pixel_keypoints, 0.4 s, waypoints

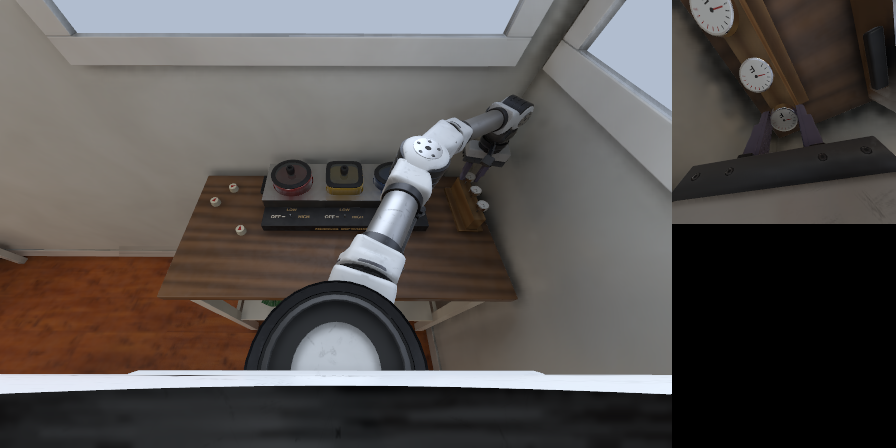R 447 -158 758, 2 54 84, -96 -21 16, 34. Base. Head 0 57. Camera 1454, 0 -54 -84

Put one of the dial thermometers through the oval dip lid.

R652381493635427497629425490
